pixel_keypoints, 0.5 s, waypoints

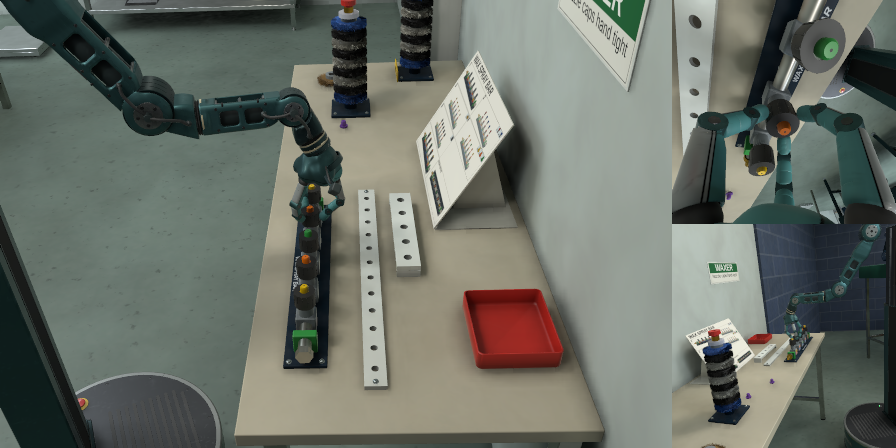R -56 -27 1399, -17 79 59, -98 -22 1, 39, tips 0 -29 152, 23 13 152, -24 14 152. Base. Camera 895, -3 -81 -58

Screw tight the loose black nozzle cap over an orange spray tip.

R482408501487483502458476498t500497500i499499501m502499500 B500500500
